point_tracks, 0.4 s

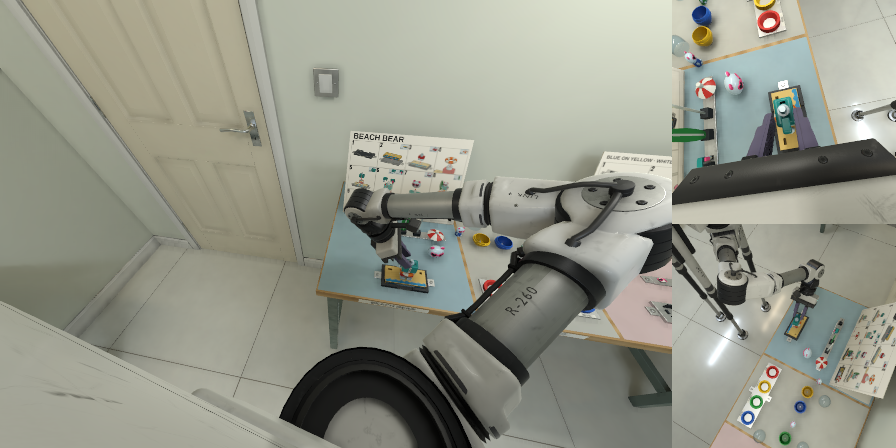R 194 97 621, 61 61 50, -17 72 -67, 27. Base. Head 19 47. Camera 1424, 0 -68 -73
0: (383.3, 232.3, 0.561)
1: (404.7, 251.1, 0.637)
2: (405.4, 265.1, 0.605)
base: (0.000, 0.000, 0.000)
head: (0.329, 0.819)

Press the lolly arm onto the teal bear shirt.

0: (377.9, 219.0, 0.568)
1: (399.4, 239.0, 0.646)
2: (399.8, 253.0, 0.612)
